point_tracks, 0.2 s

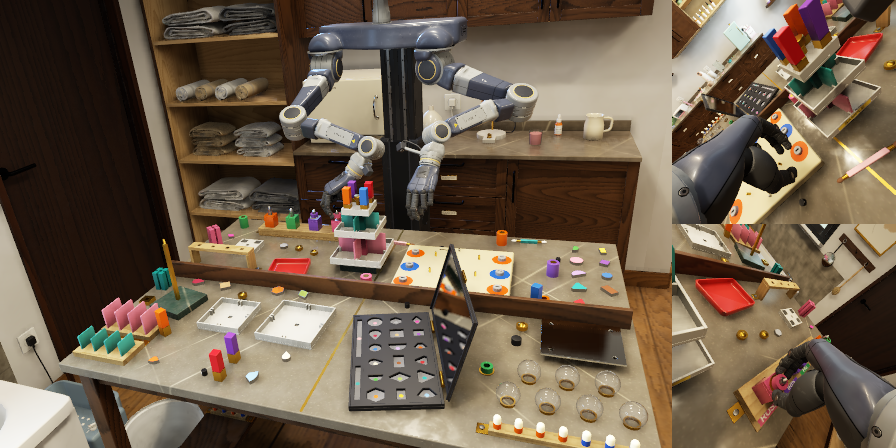R 5 -35 1721, 3 91 42, -99 7 -8, 22, tips 14 28 124, 24 65 126, 6 66 126, -9 40 58, -22 41 52. L 239 -32 1551, 8 92 38, 51 -36 78, 26, tips 15 -26 124, 23 -67 126, 6 -68 126, -10 -40 66, -21 -39 59. Base. Camera 752, -9 -91 -40
0: (335.5, 177.3, 1.671)
1: (342.9, 211.8, 1.723)
2: (330.0, 212.7, 1.719)
3: (0.014, 0.028, 0.124)
4: (0.024, 0.065, 0.126)
5: (0.006, 0.066, 0.126)
6: (-0.009, 0.040, 0.058)
7: (-0.022, 0.041, 0.052)
10: (416.0, 172.5, 1.506)
11: (420.0, 209.2, 1.569)
12: (413.7, 214.7, 1.533)
13: (0.015, -0.026, 0.124)
14: (0.023, -0.067, 0.126)
15: (0.006, -0.068, 0.126)
16: (-0.010, -0.040, 0.066)
17: (-0.021, -0.039, 0.059)
base: (0.000, 0.000, 0.000)

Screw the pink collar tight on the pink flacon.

0: (335.3, 177.2, 1.673)
1: (343.4, 211.0, 1.731)
2: (329.5, 214.0, 1.711)
3: (0.014, 0.023, 0.124)
4: (0.024, 0.070, 0.126)
5: (0.006, 0.071, 0.126)
6: (-0.009, 0.040, 0.060)
7: (-0.021, 0.039, 0.054)
13: (0.015, -0.026, 0.125)
14: (0.023, -0.068, 0.126)
17: (-0.020, -0.039, 0.059)
